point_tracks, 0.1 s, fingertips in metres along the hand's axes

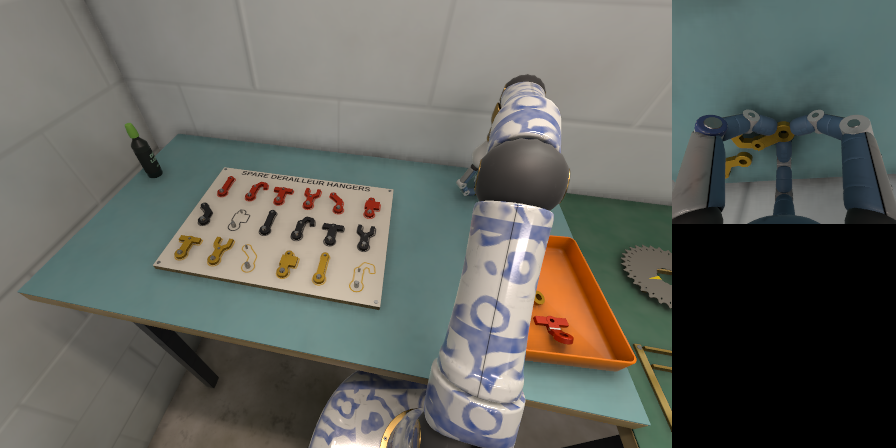R 356 -77 769, 0 67 74, -69 -54 49, 18, tips 0 -17 131, 14 8 131, -15 9 131. Base. Camera 1509, 0 -67 -74
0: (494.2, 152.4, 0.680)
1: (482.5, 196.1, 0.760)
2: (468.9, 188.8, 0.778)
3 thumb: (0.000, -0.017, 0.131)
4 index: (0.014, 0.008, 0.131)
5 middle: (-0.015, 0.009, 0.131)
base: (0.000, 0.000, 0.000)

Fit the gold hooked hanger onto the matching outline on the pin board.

0: (493.5, 144.7, 0.646)
1: (478.7, 189.6, 0.730)
2: (469.8, 185.3, 0.740)
3 thumb: (0.000, -0.009, 0.126)
4 index: (0.005, 0.003, 0.125)
5 middle: (-0.004, 0.002, 0.125)
